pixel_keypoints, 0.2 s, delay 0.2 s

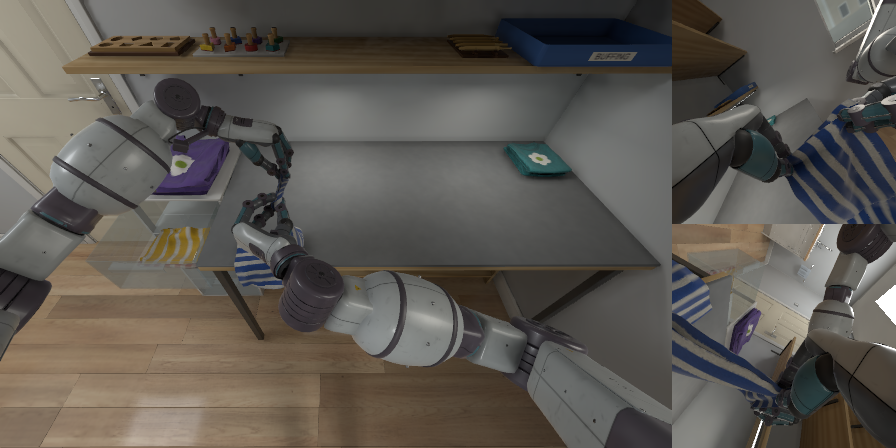R -140 -41 576, 6 -70 71, -100 -7 2, 0, tips 18 40 152, 29 54 152, 6 57 152. L -139 -134 673, 35 59 72, -93 32 19, 0, tips 23 -49 155, 31 -67 156, 4 -58 153. Base. Head 0 49. Camera 1492, 0 -66 -75

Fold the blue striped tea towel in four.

R420528486441466489430465488t507536485i499481490m501492495 L418353486441417488448413488t504457479i496532486m503509494 B500500500 E500500
